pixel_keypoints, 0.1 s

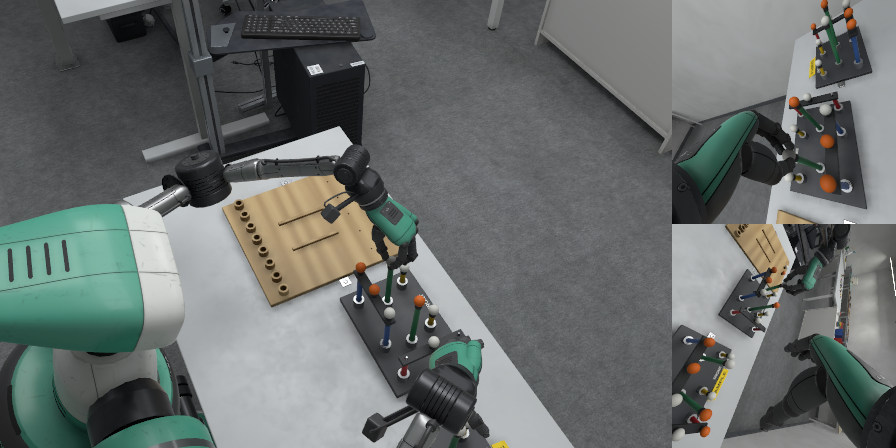R 197 249 935, 53 56 63, -15 -68 72, 96, tips 15 -12 123, 21 106 124, 4 106 125, -13 107 122, -28 104 102. L 111 69 1269, 1 63 77, -83 -42 36, 9, tips 15 -34 124, 24 -57 125, 6 -59 125, -10 -42 56, -22 -42 51. Base. Camera 1211, 1 -63 -78

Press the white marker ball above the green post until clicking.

R599698502646803502623700502 L560493501551546499560554502t500498500i500500500m500501500r500499500l500500500 B500500500
